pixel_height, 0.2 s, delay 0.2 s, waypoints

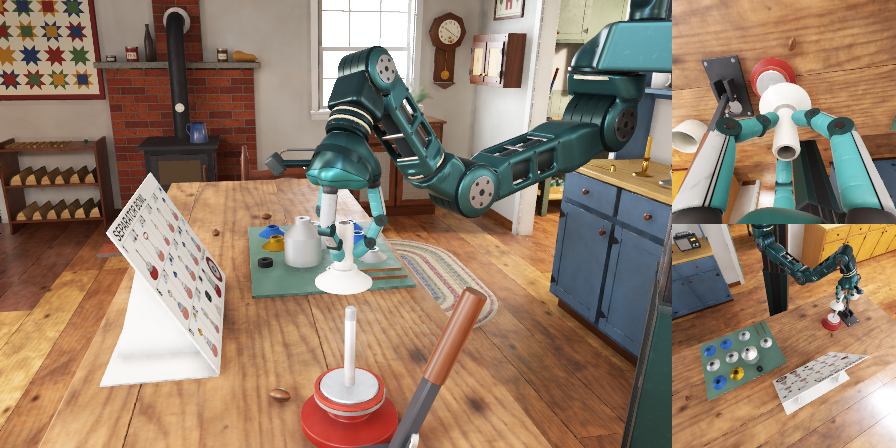R 12 260 700, 0 100 0, 45 0 89, 19, tips 0 -16 152, 17 10 152, -16 9 152. Base. Camera 525, 0 31 95, 100 0 0

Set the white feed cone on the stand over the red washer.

R349260256500494500486t500515493i481489489m519489489 B500500499
